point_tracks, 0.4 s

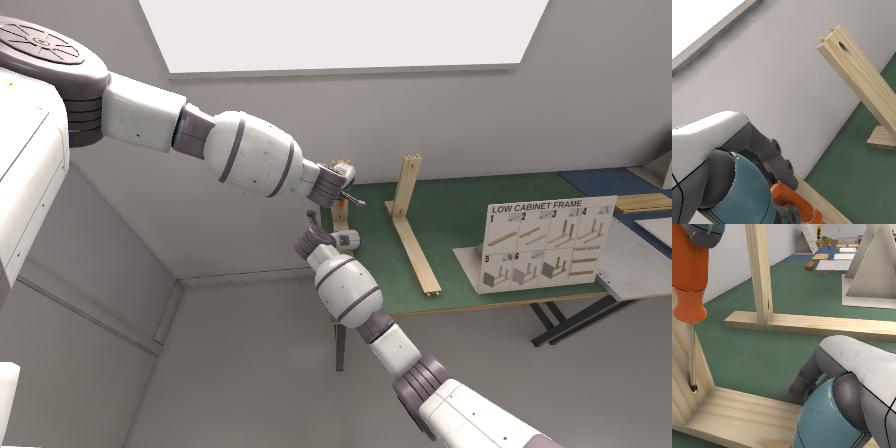R 29 70 930, -7 20 98, 99 -8 9, 34, tips 22 20 153, 21 94 154, 9 56 79. L 18 -106 817, -6 36 93, -34 87 -36, 11, tips 24 -42 152, 35 -77 154, 9 -70 153. Base. Head 2 46. Camera 1537, 0 -70 -72
0: (346.2, 236.6, 0.813)
1: (335.6, 241.7, 0.928)
2: (349.5, 240.5, 0.933)
3: (0.022, 0.020, 0.153)
4: (0.021, 0.094, 0.154)
5: (0.009, 0.056, 0.079)
10: (343.8, 172.4, 0.706)
11: (338.9, 195.7, 0.812)
12: (341.9, 188.3, 0.823)
13: (0.024, -0.042, 0.152)
14: (0.035, -0.077, 0.154)
15: (0.009, -0.070, 0.153)
base: (0.000, 0.000, 0.000)
head: (0.036, 0.802)

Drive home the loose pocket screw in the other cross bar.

0: (346.4, 236.7, 0.813)
1: (337.7, 241.6, 0.928)
2: (347.6, 240.8, 0.932)
3: (0.024, 0.050, 0.147)
4: (0.026, 0.065, 0.148)
10: (345.1, 171.2, 0.702)
11: (340.9, 194.2, 0.809)
12: (340.6, 189.0, 0.817)
13: (0.019, -0.066, 0.143)
14: (0.031, -0.056, 0.146)
15: (0.009, -0.063, 0.150)
